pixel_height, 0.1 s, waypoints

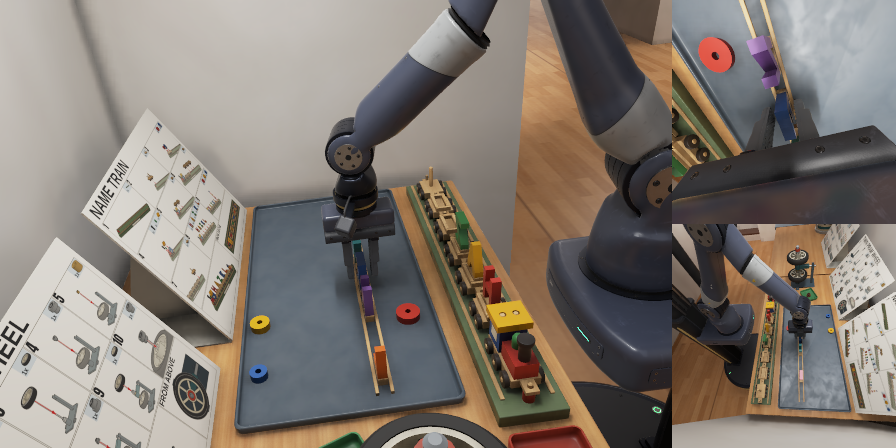R -13 550 747, -1 100 0, -100 -1 -9, 28. Base. Camera 601, -5 52 85, 99 10 0

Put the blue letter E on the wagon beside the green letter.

R361269048500499500500 B499500500
